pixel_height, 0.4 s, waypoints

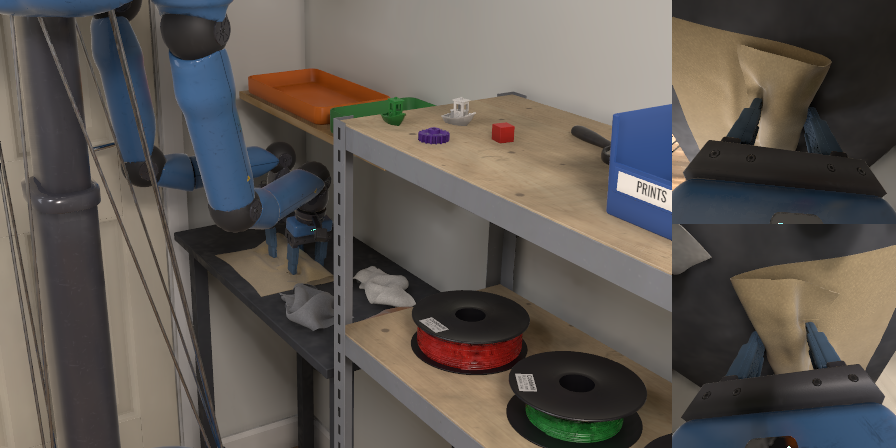R -70 882 2015, -9 99 15, -88 -1 -47, 58. L -121 881 2109, 5 99 -9, 88 0 47, 59. Base. Camera 899, 0 36 93, 100 0 0

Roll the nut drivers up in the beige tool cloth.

R305264017500500500492 L285248017500500500493 B500500500
